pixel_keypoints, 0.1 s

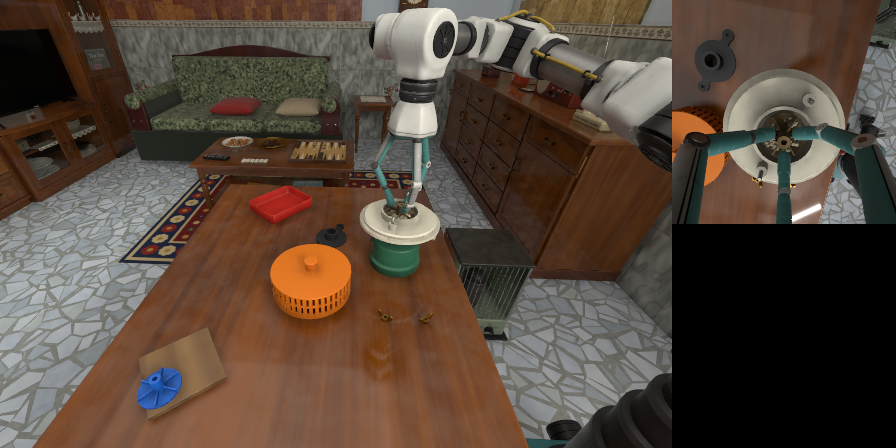R 135 -43 629, 0 83 56, 92 22 -33, 24, tips 0 -18 199, 15 9 199, -16 10 199. Base. Camera 470, 0 -83 -56

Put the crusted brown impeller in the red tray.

R572390507555470503571475507t500508500i496498500m506496500 B500500500
